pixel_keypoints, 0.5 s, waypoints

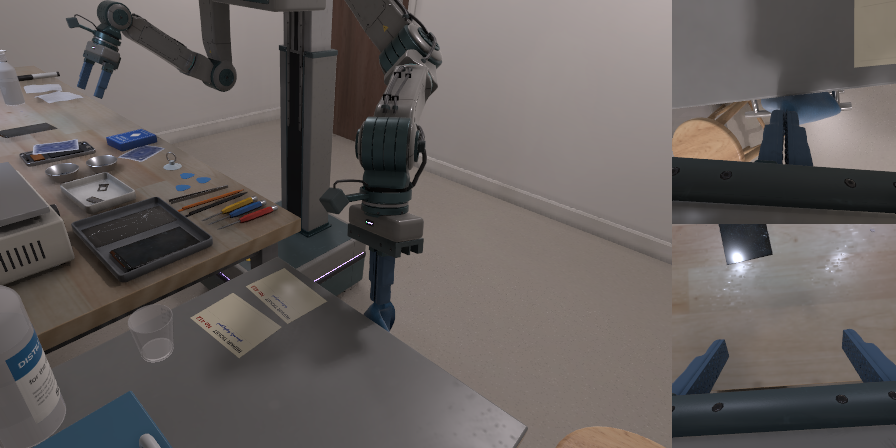R -682 -376 1191, -39 91 13, -72 -39 57, 110. L 63 99 611, -2 97 25, -52 -22 83, 2. Camera 1149, 5 -86 -51

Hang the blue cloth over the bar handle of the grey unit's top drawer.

L564561548554673536565685530
